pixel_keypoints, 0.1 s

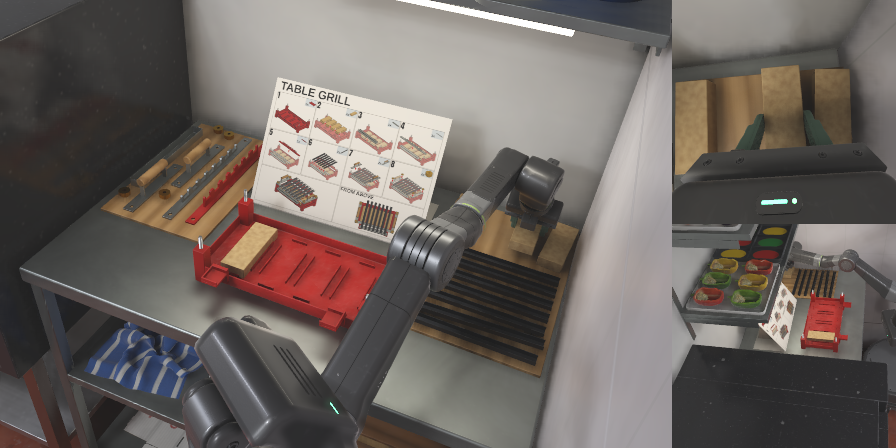R 438 5 1521, 15 40 90, 91 30 -29, 55. Base. Camera 982, 6 -78 -62

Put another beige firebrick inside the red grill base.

R698439472677469474706482475 B500500500
